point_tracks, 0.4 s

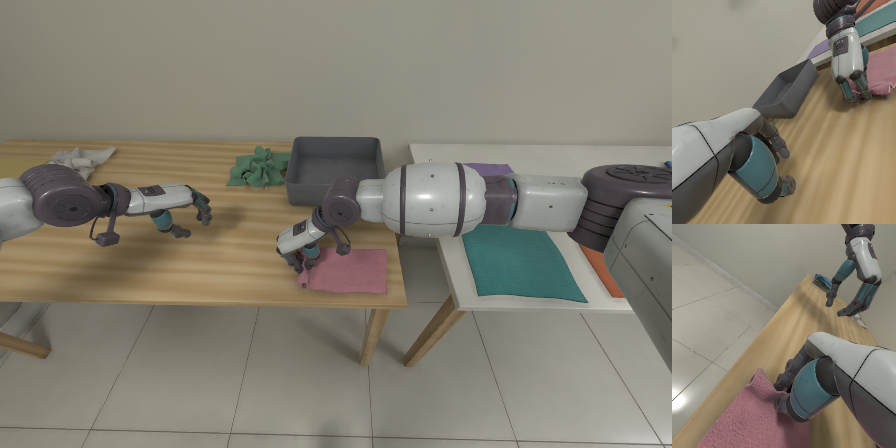R -95 111 689, 2 65 76, -100 -1 3, 1, tips 21 41 153, 33 61 155, 6 63 155. L -364 3 648, 0 52 86, -64 66 -40, 31, tips 22 -33 153, 30 -84 154, 6 -84 154. Base. Head 0 49. Camera 1395, 0 -66 -75
0: (294.1, 236.8, 0.598)
1: (304.1, 263.7, 0.689)
2: (296.5, 263.6, 0.689)
3: (0.021, 0.041, 0.153)
4: (0.033, 0.061, 0.155)
5: (0.006, 0.063, 0.155)
10: (166.2, 195.7, 0.545)
11: (184.3, 230.9, 0.638)
12: (201.4, 217.9, 0.658)
13: (0.022, -0.033, 0.153)
14: (0.030, -0.084, 0.154)
15: (0.006, -0.084, 0.154)
base: (0.000, 0.000, 0.000)
head: (-0.001, 0.851)

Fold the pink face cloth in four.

0: (298.1, 233.7, 0.591)
1: (305.2, 261.5, 0.682)
2: (297.8, 261.2, 0.682)
3: (0.024, 0.070, 0.142)
4: (0.028, 0.042, 0.146)
5: (0.006, 0.053, 0.150)
10: (166.3, 195.6, 0.546)
11: (184.3, 230.9, 0.639)
12: (201.5, 217.8, 0.659)
13: (0.022, -0.032, 0.153)
14: (0.030, -0.085, 0.154)
